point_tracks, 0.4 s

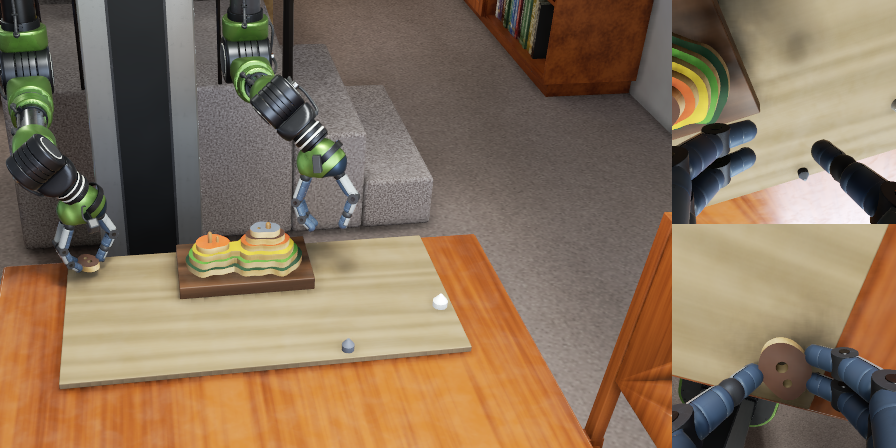R -466 64 1826, -4 85 53, -84 26 -48, 30, tips 0 -24 145, 12 24 147, -12 23 146. L -16 -6 1780, 8 95 30, 98 -2 -21, 41, tips 0 29 146, 12 -28 146, -12 -28 147. Camera 1096, 4 -84 -54
0: (80.4, 202.2, 1.762)
1: (99.6, 253.4, 1.838)
2: (74.1, 260.8, 1.814)
3: (0.000, -0.024, 0.145)
4: (0.012, 0.024, 0.147)
5: (-0.012, 0.023, 0.146)
10: (320.4, 156.3, 1.745)
11: (342.4, 219.7, 1.774)
12: (310.0, 220.3, 1.787)
13: (0.000, 0.029, 0.146)
14: (0.012, -0.028, 0.146)
15: (-0.012, -0.028, 0.147)

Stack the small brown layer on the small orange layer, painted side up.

0: (89.0, 186.3, 1.769)
1: (105.5, 243.4, 1.827)
2: (91.9, 250.3, 1.800)
3: (0.000, -0.011, 0.141)
4: (0.012, 0.012, 0.143)
5: (-0.012, 0.013, 0.144)
10: (378.7, 184.2, 1.741)
11: (404.0, 247.3, 1.759)
12: (373.4, 247.8, 1.786)
14: (0.012, -0.028, 0.147)
15: (-0.012, -0.029, 0.147)
